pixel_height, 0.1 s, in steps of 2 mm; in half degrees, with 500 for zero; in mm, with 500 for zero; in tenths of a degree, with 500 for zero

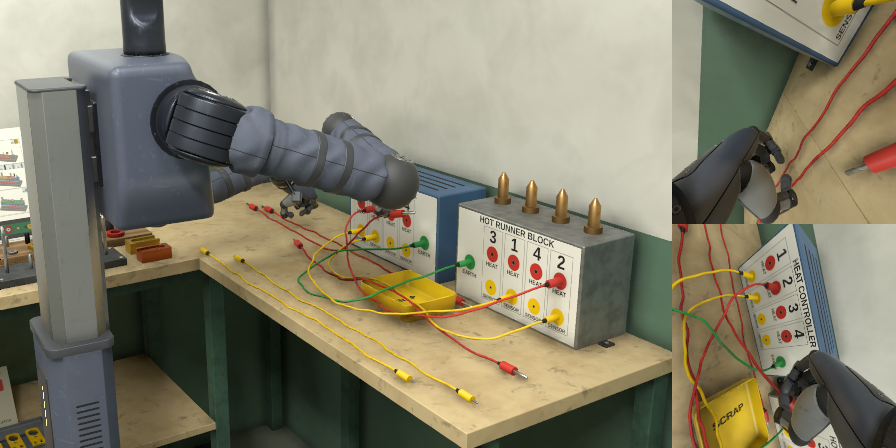R 110 530 1776, 33 89 -32, 49 12 86, 0, tips 17 38 107, 19 52 108, 7 44 66, -10 42 59, -22 40 54. L -108 648 2191, -28 86 44, -84 0 -54, 7, tips 18 -31 107, 18 -63 108, 6 -43 74, -10 -40 66, -22 -39 60. Base. Camera 1542, 0 29 96, 100 0 0

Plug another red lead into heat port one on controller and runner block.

R400227504505473506501t502516490i503486490m500500501r500500500l500500500 L294215448500500500501t500500500i500500500m500500500r500500500l500500500 B500500500
